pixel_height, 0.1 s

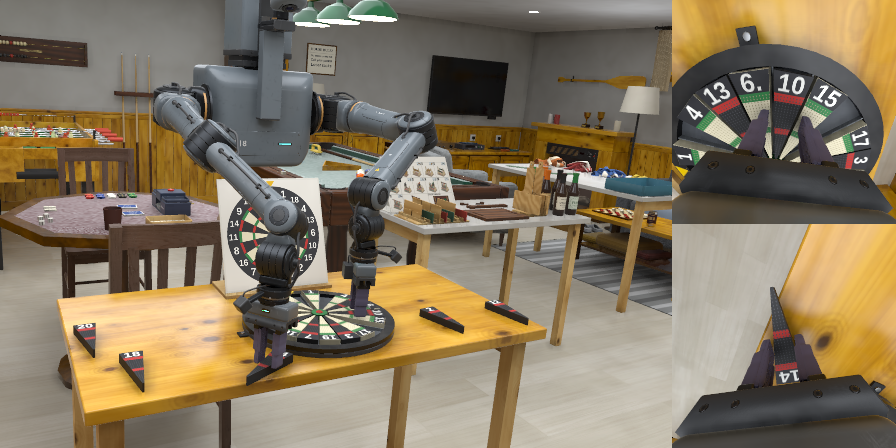R -98 558 1144, -3 100 -6, -90 0 44, 31. L 93 541 1419, -2 100 0, 18 0 -98, 43. Base. Camera 586, 2 23 97, 100 -7 0

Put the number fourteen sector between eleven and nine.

R268357028500500500497 L357307045500500500503 B500500500
